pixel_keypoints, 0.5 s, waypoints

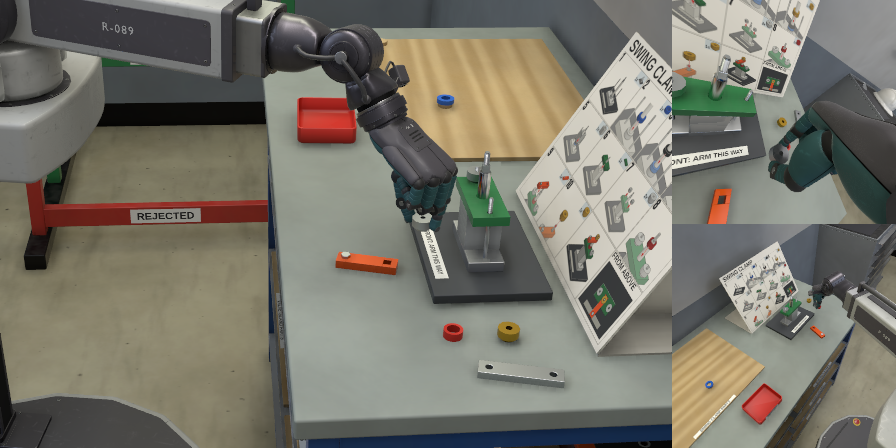R 113 -8 1385, -2 86 51, 80 32 -51, 6, tips 15 28 122, 16 64 123, 7 33 70, -8 29 64, -17 31 56. Camera 1661, 3 -86 -50

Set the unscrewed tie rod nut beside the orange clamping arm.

R557421504550538505554550502t501515495i502487497m500500500r500500499l500500500
